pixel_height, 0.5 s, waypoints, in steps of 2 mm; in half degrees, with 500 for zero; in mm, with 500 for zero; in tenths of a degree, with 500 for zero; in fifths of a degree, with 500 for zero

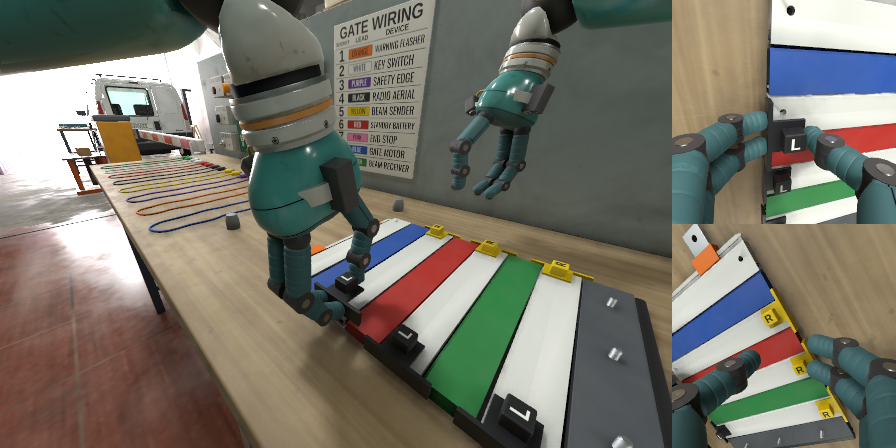R 212 93 362, -26 96 -8, 93 27 27, 37, tips 0 -28 146, 12 27 147, -12 26 147. L 5 152 192, 22 96 17, 69 -28 67, 25, tips 0 22 145, 12 -20 146, -12 -20 146. Base. Head 0 24. Camera 1056, 0 41 91, 100 0 0

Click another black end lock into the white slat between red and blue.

R473183482500500500501t500500500i500500500m500500500 L333293444500500498485t500486496i500510496m500511496 E499500
